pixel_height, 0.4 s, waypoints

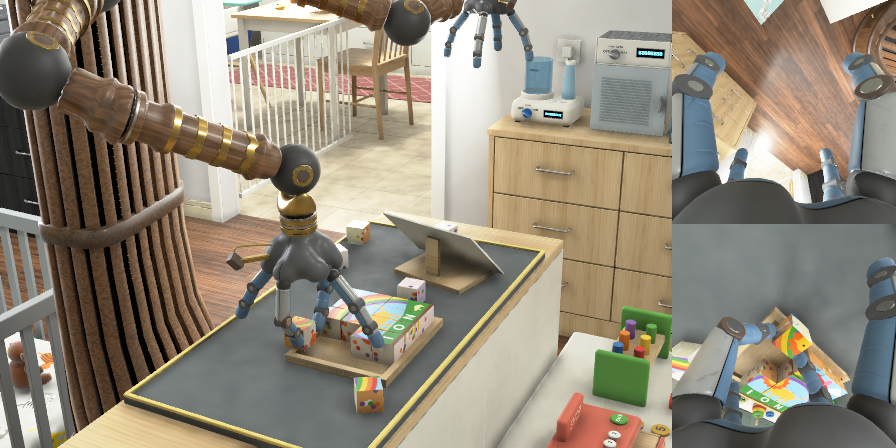R -77 742 1381, 2 100 -1, 49 0 87, 39, tips 0 -29 179, 132 0 168, 0 30 179, -132 0 168. L 384 512 2456, 0 100 0, -39 0 -92, 195, tips 0 110 179, 110 0 179, 0 -110 179, -110 0 179. Base. Camera 801, -1 37 93, 100 4 0

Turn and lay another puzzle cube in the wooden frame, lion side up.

R306328059500500500508t500497500i508500494m500504500r492500494 L487052289500500500500 B500500500
